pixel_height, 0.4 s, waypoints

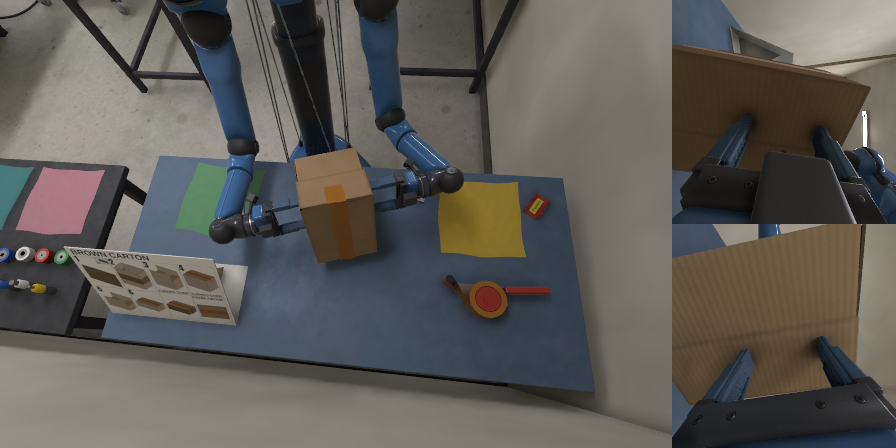R -153 848 344, 98 -1 21, -8 -95 31, 86. L 53 846 387, -98 1 -21, -8 -95 30, 84. Base. Camera 1067, -6 94 34, 100 6 0

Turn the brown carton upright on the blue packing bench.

R303214212528500507499 L374198215527500506499 B500500500
